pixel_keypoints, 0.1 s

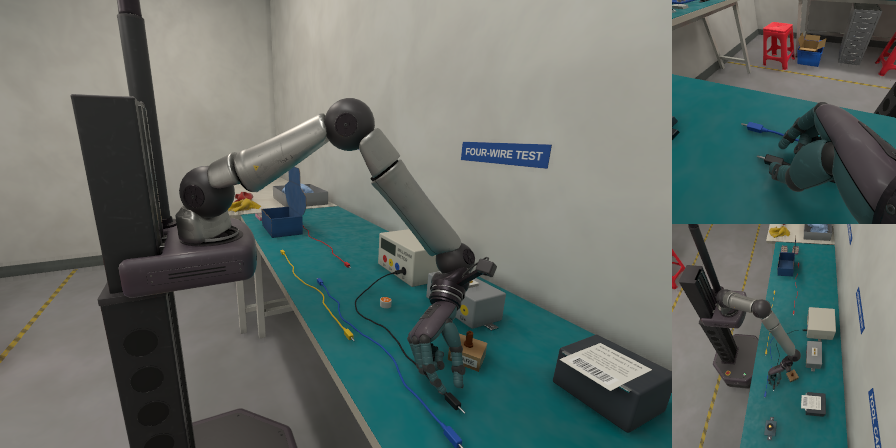R 193 271 556, 22 93 -31, -92 10 -38, 10, tips 15 29 125, 15 64 125, 6 43 74, -10 40 66, -22 39 59. Base. Camera 444, 1 -96 -27

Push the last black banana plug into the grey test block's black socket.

R591643497618747495607753498t500500500i500500500m500500500r500500500l501501499 B500500500
